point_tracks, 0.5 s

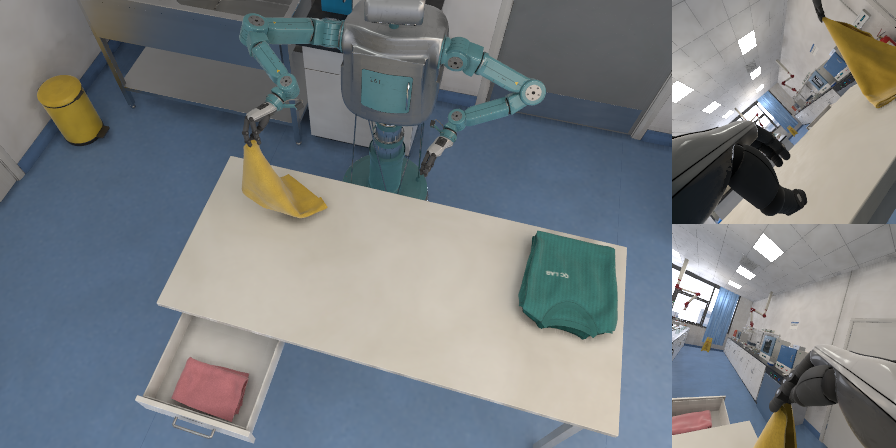R -269 -268 1849, -19 95 26, -79 1 -62, 0, tips 1 57 119, 19 31 117, 11 59 128. L 342 -202 2121, -28 84 46, 45 -30 84, 45, tips 15 -17 124, 21 -77 125, 4 -77 125. Base. Camera 2678, -3 -52 -85
0: (258.9, 105.2, 1.818)
1: (256.0, 141.9, 1.855)
2: (250.7, 141.4, 1.843)
3: (0.001, 0.057, 0.119)
4: (0.019, 0.031, 0.117)
5: (0.011, 0.059, 0.128)
10: (437.0, 140.6, 2.067)
11: (428.1, 167.6, 2.149)
12: (422.6, 171.4, 2.094)
13: (0.015, -0.017, 0.124)
14: (0.021, -0.077, 0.125)
15: (0.004, -0.077, 0.125)
base: (0.000, 0.000, 0.000)

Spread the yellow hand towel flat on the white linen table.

0: (257.8, 106.7, 1.824)
1: (255.1, 143.3, 1.861)
2: (249.8, 142.9, 1.849)
3: (0.019, 0.081, 0.106)
4: (0.018, 0.028, 0.114)
5: (0.005, 0.039, 0.118)
10: (436.5, 141.1, 2.067)
11: (428.4, 167.3, 2.157)
12: (421.0, 172.2, 2.090)
13: (0.015, -0.007, 0.124)
14: (0.021, -0.087, 0.125)
15: (0.004, -0.087, 0.125)
